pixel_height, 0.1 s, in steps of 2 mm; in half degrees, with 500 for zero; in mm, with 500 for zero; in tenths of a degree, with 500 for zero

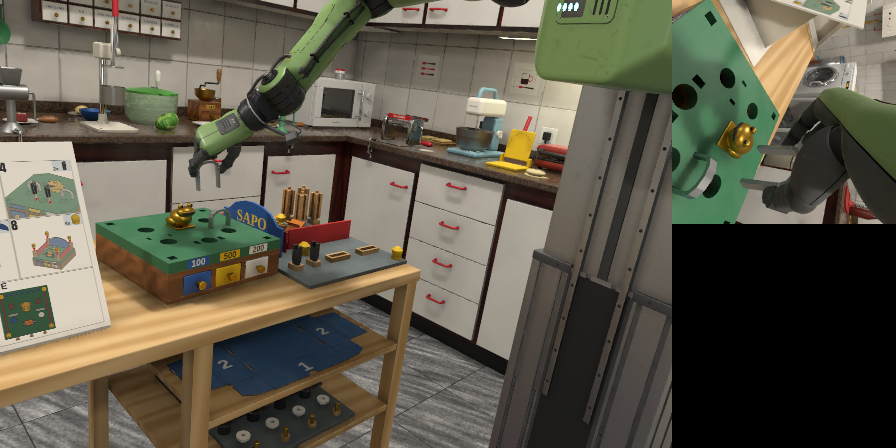R -233 223 1049, -33 77 55, -78 10 -62, 28, tips 15 18 124, 15 76 125, 7 45 63, -10 42 56. Base. Camera 1225, 3 28 96, 99 -12 0

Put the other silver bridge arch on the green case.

R207169501500500500485t502522495i503478495m500500500r500500500 B527501545
